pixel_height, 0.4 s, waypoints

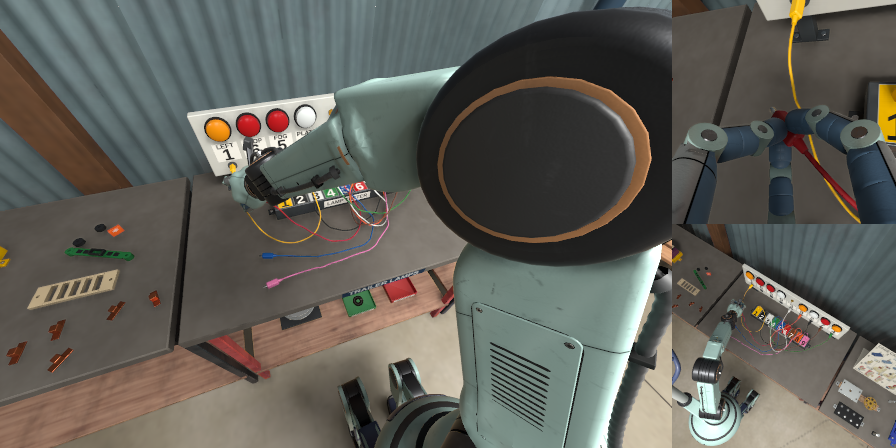R -239 410 456, -55 62 55, 77 63 5, 4, tips 0 -6 142, 12 3 145, -11 3 145. Base. Head -18 50. Camera 567, 0 76 65, 100 0 0

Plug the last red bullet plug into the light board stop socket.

R251173157521549489511t500514491i469491479m530489478 B500500500 E500500
